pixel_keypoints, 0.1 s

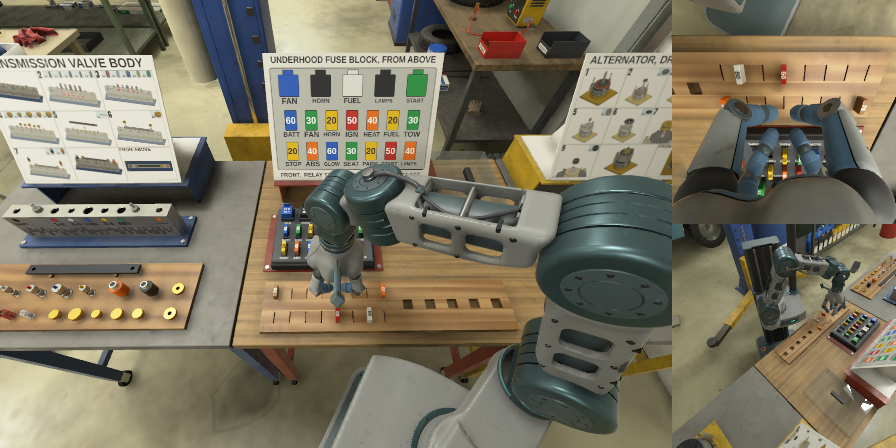R 2 118 621, 0 57 82, -72 -57 40, 28, tips 0 -24 158, 24 0 157, 0 24 157, -24 0 157. Base. Head 29 54. Camera 675, 0 -58 -81

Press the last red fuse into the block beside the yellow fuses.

R500572476508619481493599477t500500499i500500500m500500500r500500500 B500500500
